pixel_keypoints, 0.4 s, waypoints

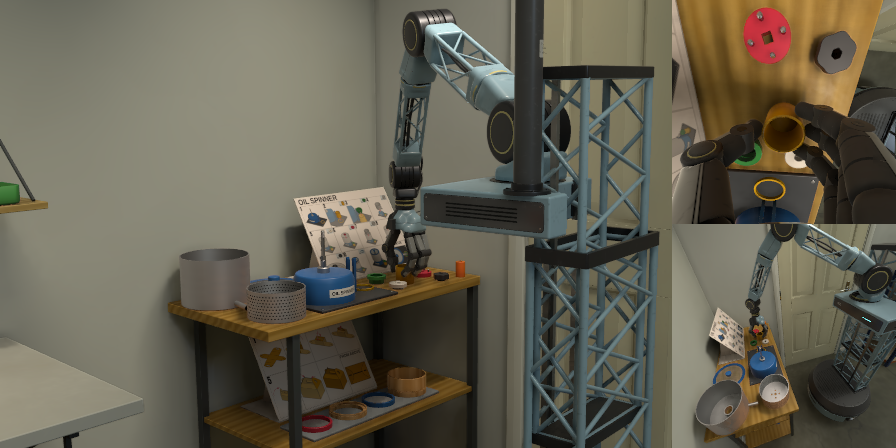R 206 128 2573, 2 99 16, 71 10 -70, 55, tips 0 -41 176, 30 23 178, 0 38 178, -30 23 178. Camera 569, -2 -99 -15

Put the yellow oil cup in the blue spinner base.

R567499500560557497574560502t500521495i500494497m500490498r500493497
